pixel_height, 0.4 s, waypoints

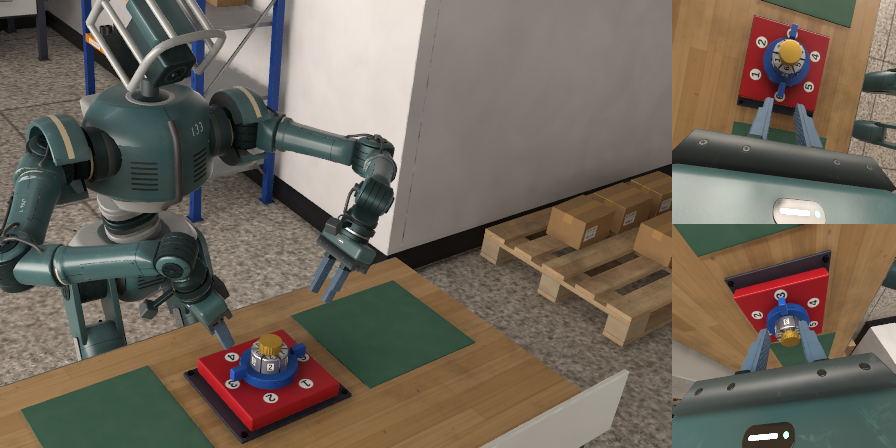R -119 908 1201, 33 91 25, -61 0 80, 40. L 60 888 1336, -39 87 -30, -60 0 80, 30. Base. Camera 1071, 5 48 87, 100 -10 0

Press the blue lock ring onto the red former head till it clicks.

R219333163500500500500 L322291182 B500500500
